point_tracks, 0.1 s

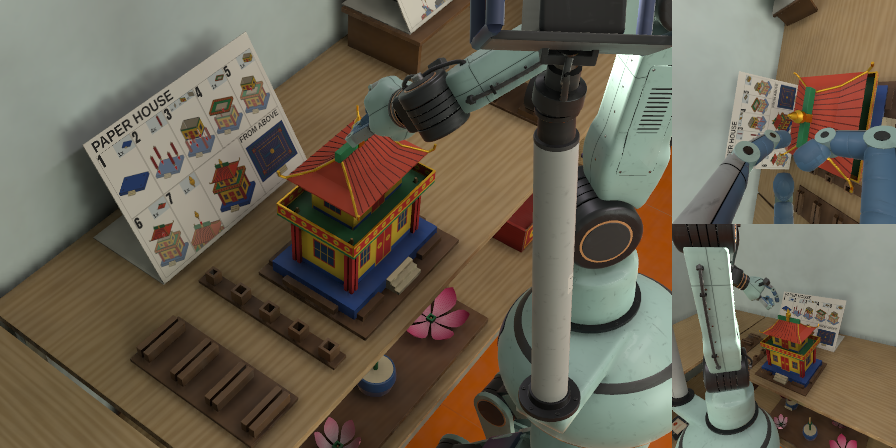R 57 -178 1540, -29 -9 95, 24 96 16, 9, tips 0 0 146, 16 10 108, -16 9 108. Base. Camera 1394, 0 -69 -72
0: (398.4, 107.3, 1.426)
1: (369.1, 100.2, 1.538)
2: (373.4, 118.4, 1.542)
3: (0.000, 0.000, 0.146)
4: (0.016, 0.010, 0.108)
5: (-0.016, 0.009, 0.108)
base: (0.000, 0.000, 0.000)

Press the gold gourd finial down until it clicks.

0: (402.2, 117.3, 1.419)
1: (372.1, 103.5, 1.528)
2: (375.9, 121.9, 1.535)
4: (0.017, 0.010, 0.109)
